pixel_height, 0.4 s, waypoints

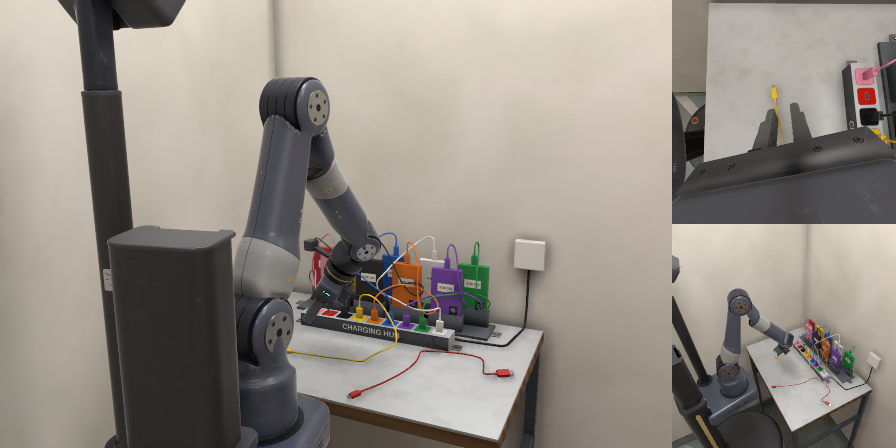R -61 494 1274, -48 82 30, 24 -20 95, 21. Base. Camera 590, 0 22 97, 100 1 0

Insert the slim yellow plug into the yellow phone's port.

R302332053483507524500 B500500500
